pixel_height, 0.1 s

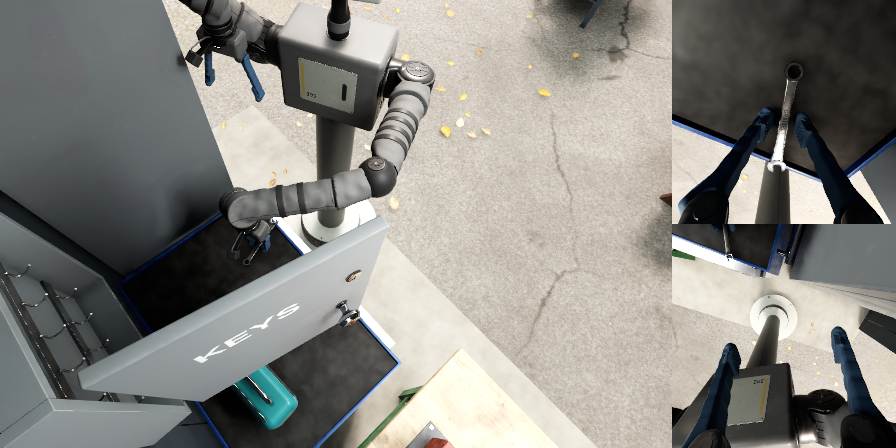R -229 747 743, 0 100 0, -94 0 35, 124. L -190 1075 456, 3 100 6, -88 0 48, 30. Camera 1093, 3 90 44, 100 -4 0

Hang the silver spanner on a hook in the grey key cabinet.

R234086346 L259240020494500503500
